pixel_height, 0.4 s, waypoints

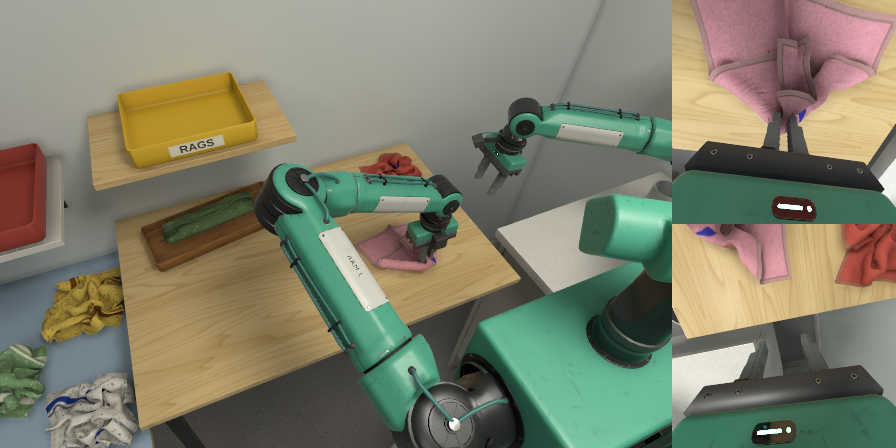R 400 791 862, -16 99 3, -38 -9 92, 50. L 229 872 680, 0 100 0, 93 0 36, 11. Base. Camera 921, 0 74 67, 100 -1 0

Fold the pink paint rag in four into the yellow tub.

R485181129501500500500 L425257042500499501496 B500500500
